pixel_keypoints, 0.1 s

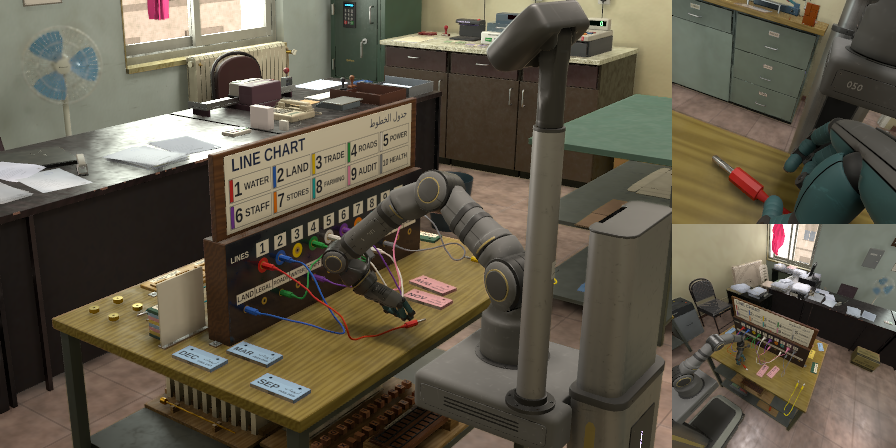R 155 221 2167, 36 70 62, 72 22 -66, 15, tips 14 20 91, 14 59 91, 6 36 62. Base. Camera 942, -1 -95 -32

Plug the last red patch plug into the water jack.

R549594503559639503572647501t500500500i500501500m500501500 B500500500
